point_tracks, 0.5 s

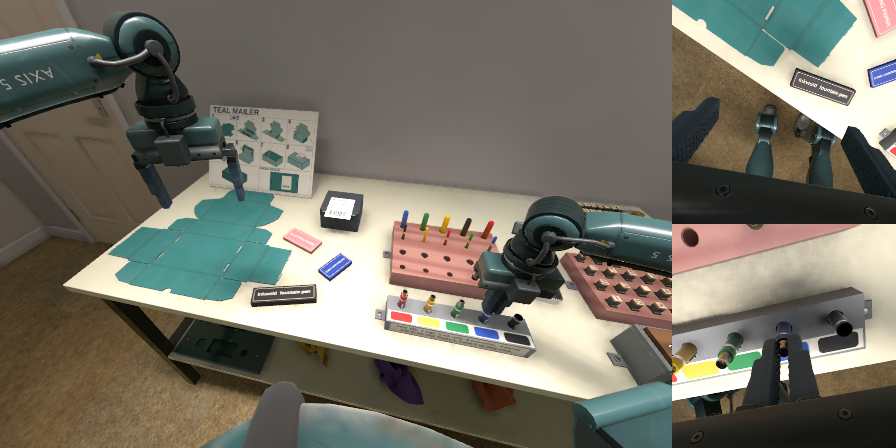R 303 159 482, 0 77 64, 98 13 -16, 9. L -226 -48 424, 0 77 64, 98 -12 14, 110. Base. Camera 515, 0 -77 -64
0: (521.2, 264.0, 0.405)
1: (483.6, 303.6, 0.484)
2: (499.8, 306.4, 0.480)
10: (173.2, 122.8, 0.348)
11: (242.0, 191.2, 0.434)
12: (161.1, 199.1, 0.415)
base: (0.000, 0.000, 0.000)

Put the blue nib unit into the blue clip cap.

0: (519.6, 266.6, 0.410)
1: (485.1, 306.1, 0.488)
2: (496.2, 308.0, 0.485)
10: (174.6, 123.0, 0.349)
11: (242.7, 191.2, 0.435)
12: (162.2, 199.0, 0.416)
